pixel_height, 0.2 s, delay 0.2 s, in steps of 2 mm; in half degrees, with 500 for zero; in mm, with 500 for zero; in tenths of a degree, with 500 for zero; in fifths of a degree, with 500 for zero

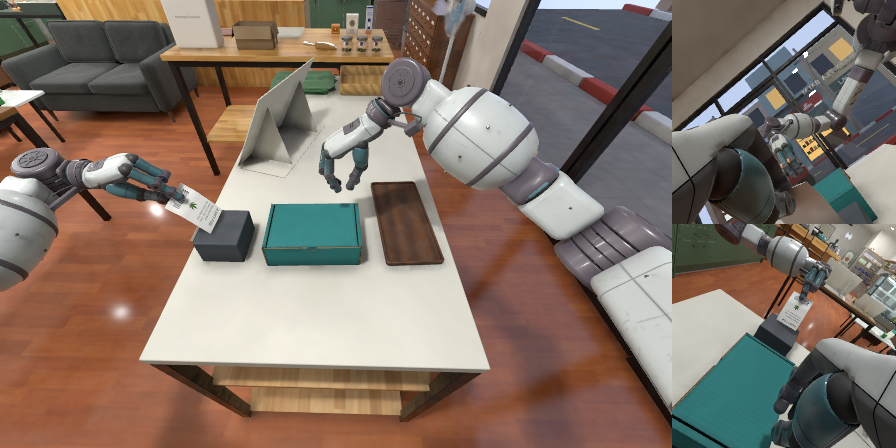R 20 411 518, 0 100 0, -100 0 -1, 10, tips 21 43 153, 30 73 155, 6 74 155. L -368 397 457, 76 64 7, -64 76 2, 0, tips 21 -49 153, 25 -65 155, 9 -56 79. Base. Head 0 47. Camera 1373, 0 73 68, 100 0 0

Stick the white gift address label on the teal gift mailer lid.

R343183481500500500499t500500500i500500500m500500500 L186182504498480518501t500494498i501506498m500500500 B500500500 E499500
